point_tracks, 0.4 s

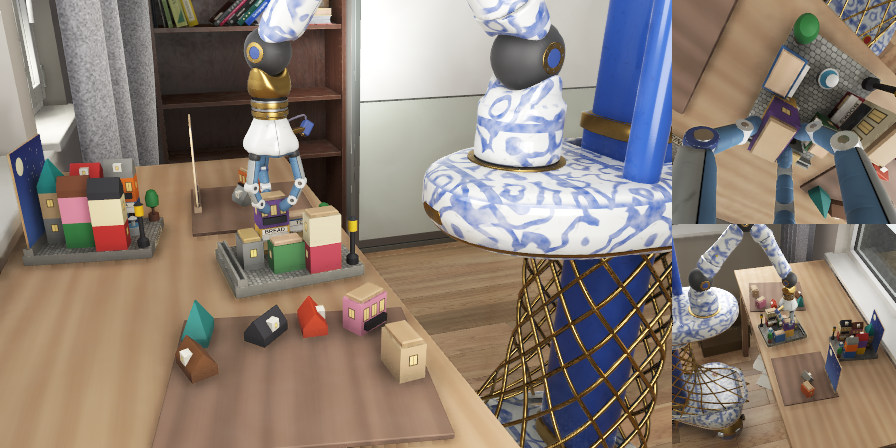R -108 -36 1002, -1 93 37, 38 35 -86, 32, tips 0 -35 146, 16 10 145, -15 10 146. Base. Camera 447, -1 -93 -37
0: (269.6, 132.9, 0.957)
1: (267.6, 197.0, 1.024)
2: (276.2, 206.7, 0.980)
3: (0.000, -0.035, 0.146)
4: (0.016, 0.010, 0.145)
5: (-0.015, 0.010, 0.146)
base: (0.000, 0.000, 0.000)

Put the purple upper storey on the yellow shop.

0: (269.9, 135.5, 0.959)
1: (267.8, 199.3, 1.026)
2: (276.3, 209.1, 0.982)
3: (0.000, -0.032, 0.147)
4: (0.018, 0.009, 0.148)
5: (-0.018, 0.009, 0.147)
